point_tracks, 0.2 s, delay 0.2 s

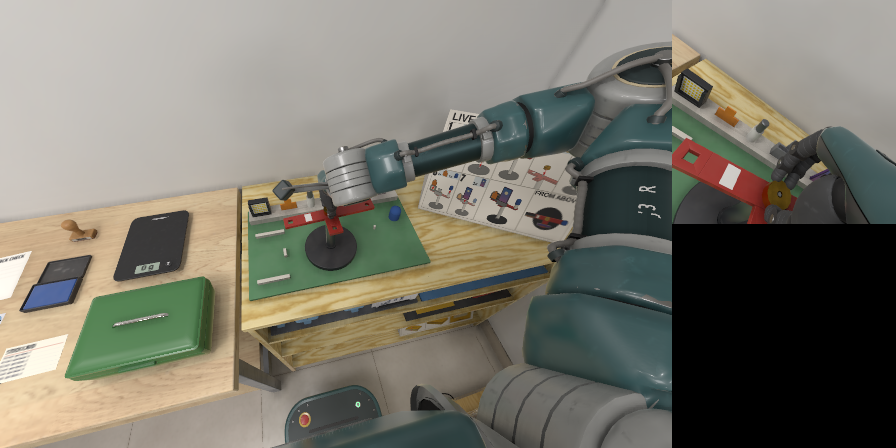R -15 -38 584, -1 57 82, -19 -81 56, 22, tips 15 29 124, 24 65 125, 6 66 125, -10 43 56, -22 42 51. Base. Head -13 53. Camera 633, 0 -60 -80
0: (327.8, 168.3, 0.485)
1: (330.1, 213.8, 0.572)
2: (326.9, 200.1, 0.595)
3: (0.015, 0.029, 0.124)
4: (0.024, 0.065, 0.125)
5: (0.006, 0.066, 0.125)
6: (-0.010, 0.043, 0.056)
7: (-0.022, 0.042, 0.051)
base: (0.000, 0.000, 0.000)
head: (-0.226, 0.926)

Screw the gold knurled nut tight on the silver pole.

0: (325.7, 167.9, 0.486)
1: (324.5, 210.0, 0.579)
2: (332.2, 203.2, 0.590)
3: (0.016, 0.041, 0.121)
4: (0.023, 0.059, 0.124)
5: (0.006, 0.060, 0.123)
7: (-0.021, 0.042, 0.051)
head: (-0.225, 0.926)
